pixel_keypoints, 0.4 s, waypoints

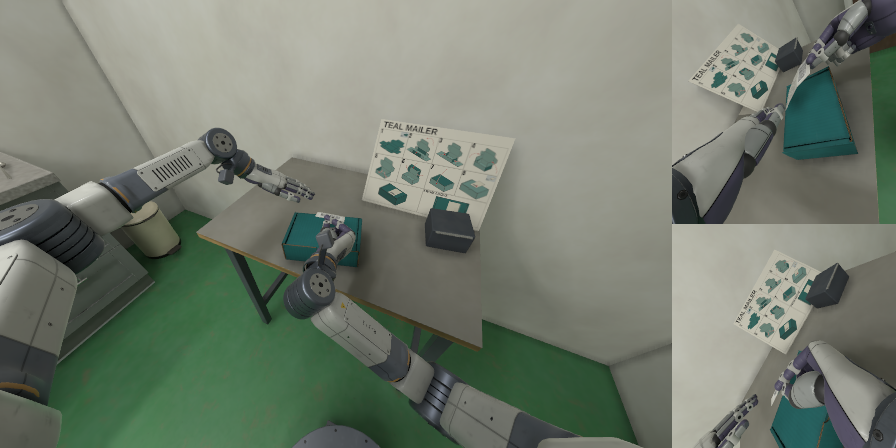R -20 -12 568, -36 -60 71, 91 -5 42, 0, tips 8 49 121, 18 44 122, 6 45 63, -10 43 56, -22 42 51. L -170 -50 665, 2 73 69, -96 20 -19, 29, tips 55 -104 74, 27 -143 97, 5 -153 102, -18 -144 98, -40 -121 88. Base. Head 0 43. Camera 1341, 0 -73 -68

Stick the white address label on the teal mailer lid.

R508541533486499538496497541t507499501i500502501m500499500r499500500l500500500 L433420501t500500500i500500500m500501500r500500500l499498497 B500500500
